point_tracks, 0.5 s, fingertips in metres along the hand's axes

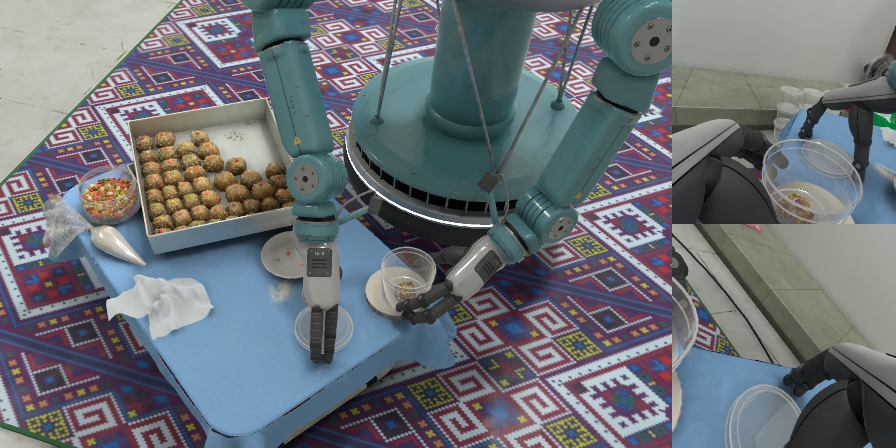R -16 148 1020, -1 71 71, -2 71 -71, 96, tips 15 -10 123, 21 104 125, 4 104 126. L 118 94 1042, -76 25 60, 31 -68 67, 79, tips 15 0 124, 22 -94 125, 4 -94 125. Camera 851, 2 -70 -72
0: (324.5, 268.8, 0.935)
1: (325.7, 291.9, 1.061)
2: (323.1, 354.9, 0.979)
3 thumb: (0.015, -0.010, 0.123)
4 index: (0.021, 0.104, 0.125)
5 middle: (0.004, 0.104, 0.126)
10: (483.0, 268.2, 0.969)
11: (420.1, 261.4, 1.074)
12: (405.0, 309.3, 1.009)
13 thumb: (0.015, 0.000, 0.124)
14 index: (0.022, -0.094, 0.125)
15 middle: (0.004, -0.094, 0.125)

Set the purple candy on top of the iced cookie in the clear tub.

0: (324.8, 270.1, 0.937)
1: (325.8, 293.5, 1.062)
2: (323.3, 355.3, 0.982)
3 thumb: (0.015, -0.003, 0.124)
4 index: (0.021, 0.100, 0.126)
5 middle: (0.004, 0.101, 0.125)
10: (482.7, 268.3, 0.970)
11: (419.9, 261.3, 1.075)
12: (404.7, 309.5, 1.009)
14 index: (0.021, -0.094, 0.125)
15 middle: (0.004, -0.093, 0.125)
